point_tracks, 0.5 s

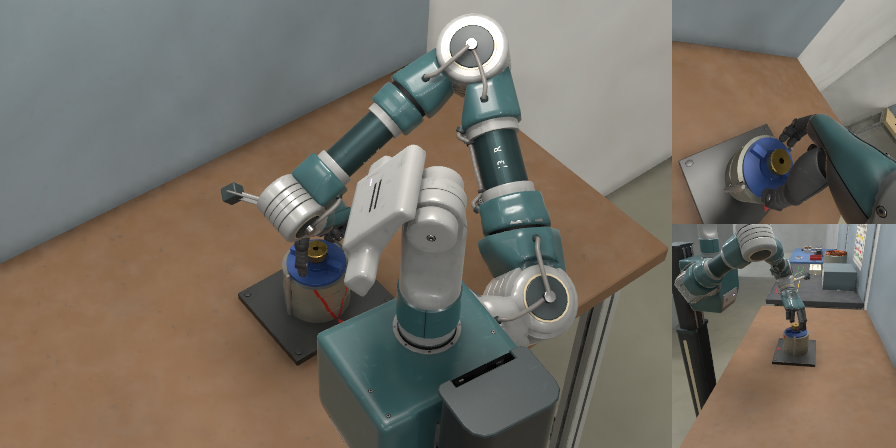R -30 37 1726, 2 68 73, 39 -68 62, 70, tips 17 0 124, 24 84 125, 6 85 125, -10 40 66, -22 39 59. Base. Camera 1420, -1 -68 -73
0: (312.3, 192.1, 1.638)
1: (303.7, 267.1, 1.698)
2: (326.6, 226.9, 1.754)
3: (0.017, 0.000, 0.124)
4: (0.024, 0.084, 0.125)
5: (0.006, 0.085, 0.125)
6: (-0.010, 0.040, 0.066)
7: (-0.022, 0.039, 0.059)
base: (0.000, 0.000, 0.000)

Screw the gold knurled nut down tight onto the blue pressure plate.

0: (310.6, 192.2, 1.639)
1: (317.8, 264.1, 1.702)
2: (308.8, 228.9, 1.752)
3: (0.015, 0.011, 0.124)
4: (0.023, 0.082, 0.125)
5: (0.006, 0.082, 0.125)
6: (-0.010, 0.040, 0.065)
7: (-0.022, 0.040, 0.059)
base: (0.000, 0.000, -0.001)
